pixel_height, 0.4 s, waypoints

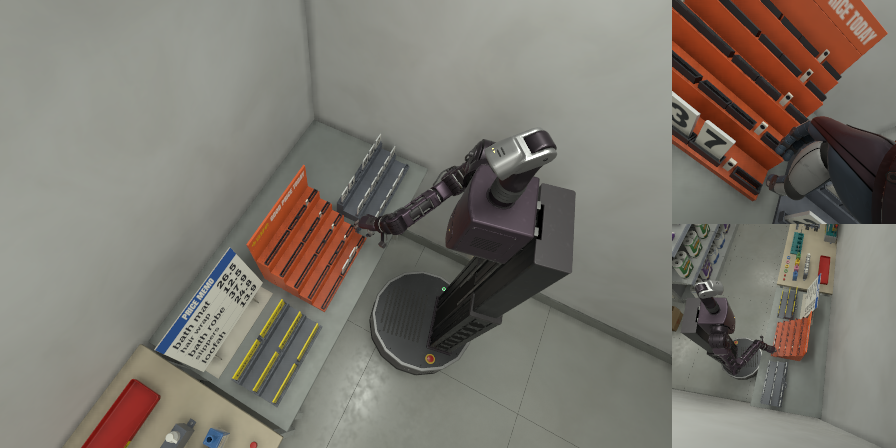R 99 1373 646, -9 99 4, -86 -10 49, 26, tips 13 20 104, 20 59 105, 5 58 105, -8 34 53, -18 34 48. Base. Camera 1483, -1 90 45, 100 1 0

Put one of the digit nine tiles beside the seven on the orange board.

R383201110503499504501t500499500i500500500m500500500r500500502l501500502 B500500500
